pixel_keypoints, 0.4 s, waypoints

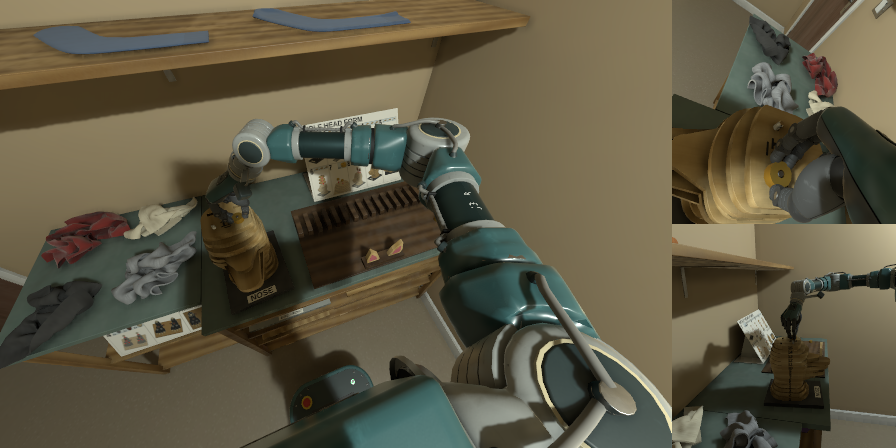R -254 -19 571, 0 59 80, -100 6 -5, 19, tips 10 28 124, 24 61 125, 6 63 126, -9 41 57, -21 41 52. Base. Head -20 53. Camera 721, 0 -60 -80

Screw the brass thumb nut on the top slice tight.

R380434502405486500395487503t512528490i498489496m499483493r500500500l500501499 B500500500 E500500
